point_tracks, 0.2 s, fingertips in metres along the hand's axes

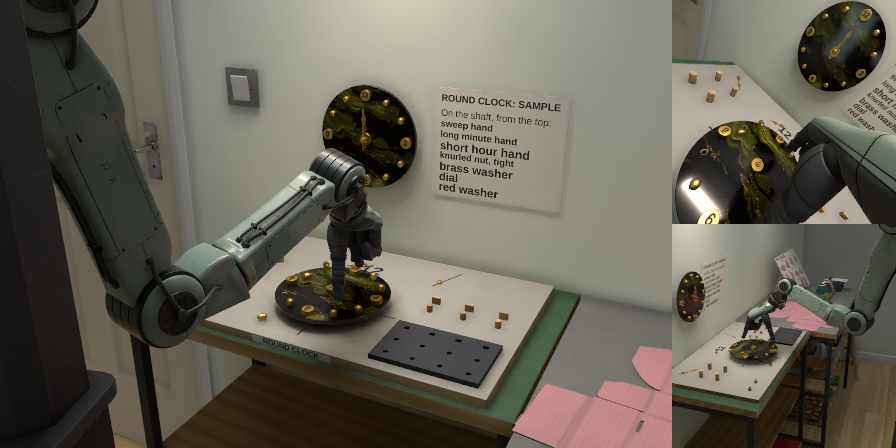R 25 90 1307, 2 92 39, 30 -38 88, 80, tips 20 -13 148, 20 120 150, 8 52 90, -13 48 80. Base. Camera 1517, -2 -93 -38
0: (347.9, 211.4, 1.261)
1: (340.9, 285.5, 1.264)
2: (356.7, 261.2, 1.351)
3 thumb: (0.020, -0.013, 0.148)
4 index: (0.020, 0.120, 0.150)
5 middle: (0.008, 0.052, 0.090)
6 ring: (-0.013, 0.048, 0.080)
base: (0.000, 0.000, 0.000)

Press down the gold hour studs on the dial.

0: (350.4, 211.1, 1.262)
1: (340.0, 284.6, 1.267)
2: (362.3, 261.2, 1.351)
4 index: (0.020, 0.125, 0.149)
5 middle: (0.008, 0.052, 0.089)
